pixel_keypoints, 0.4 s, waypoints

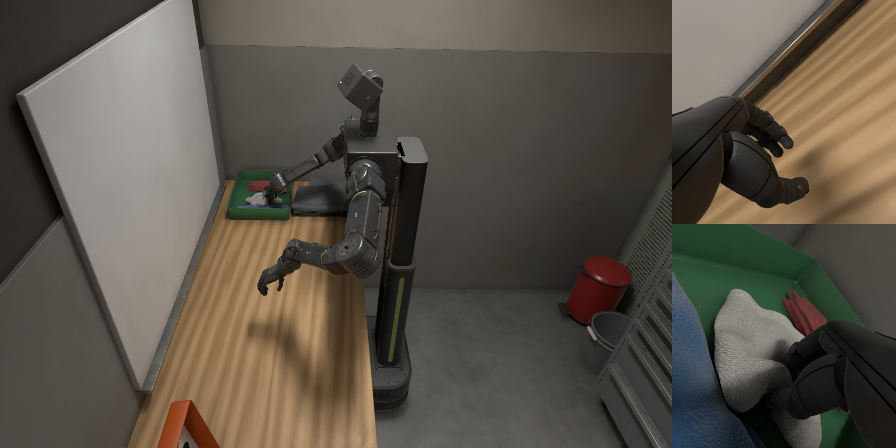R -328 -114 2216, -8 75 66, -51 -60 62, 5, tips 12 29 105, 19 47 105, 7 46 106, -10 40 102, -23 41 92. L -217 221 1538, -2 81 59, 100 0 3, 30, tips 13 -18 104, 17 -61 105, 3 -61 105, -11 -61 102, -23 -62 92. Base. Camera 1254, 2 -81 -59

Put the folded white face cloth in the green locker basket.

R431427495432458497431456493t506541474i497479489m496486492r501494497l499499500 L434554500444594500427594500t500501500i500500500m500500500r500500500l500500500 B500500500
